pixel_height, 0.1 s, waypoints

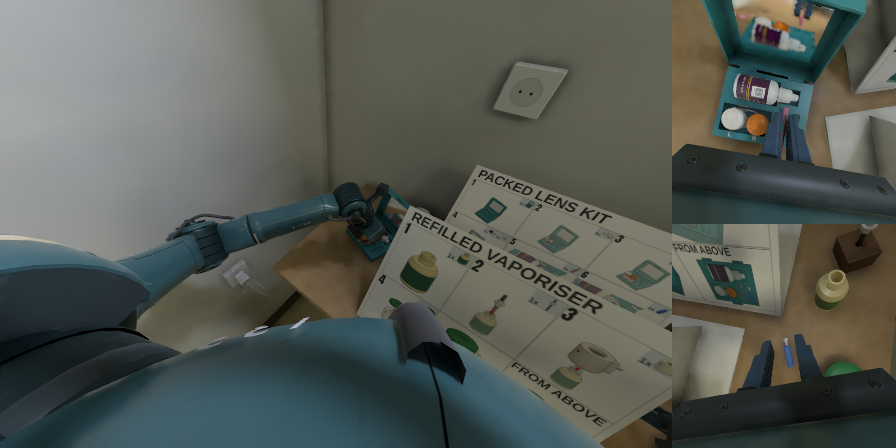R 548 523 21, 15 82 56, 96 1 -28, 28. L 113 514 405, 40 88 25, 51 1 -86, 7. Base. Head 17 49. Camera 578, 0 75 66, 100 0 0

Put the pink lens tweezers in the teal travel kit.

R642407056500500500500 L374238048500499500497 B500500500 E496499
